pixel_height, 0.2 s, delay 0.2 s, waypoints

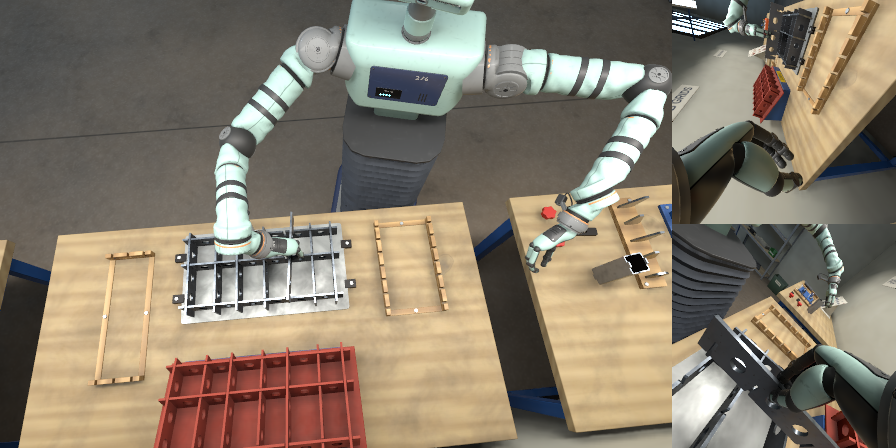R -116 918 272, 1 100 0, 100 -1 0, 0, tips 13 33 104, 18 46 105, 3 46 105. L 501 891 237, 11 82 -56, 94 10 33, 17, tips 12 -24 105, 18 -54 106, 3 -54 105. Base. Camera 1069, 0 93 36, 100 0 0

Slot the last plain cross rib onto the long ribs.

R282254141500492501499t501514495i499491496m501495497 L538264177500501500501t500500500i500499500m500499500 B500500500
